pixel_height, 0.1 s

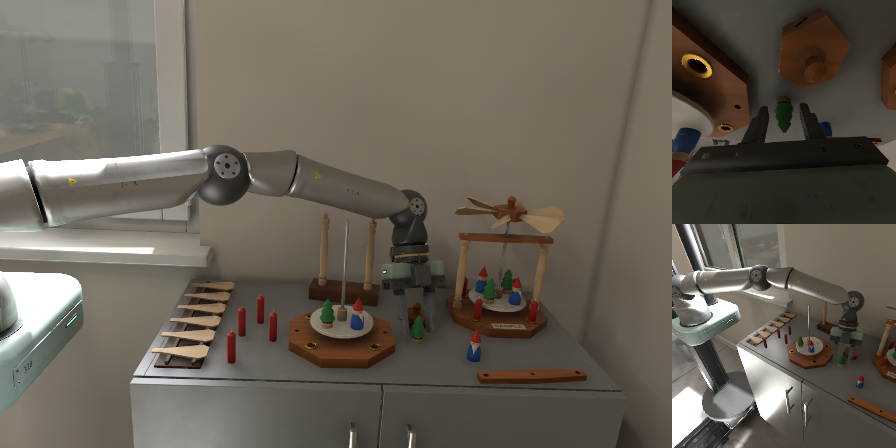R 176 463 904, 12 91 -39, 95 0 30, 42. Camera 492, 1 29 96, 100 -5 0

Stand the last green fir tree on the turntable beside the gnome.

R417330023500500500500
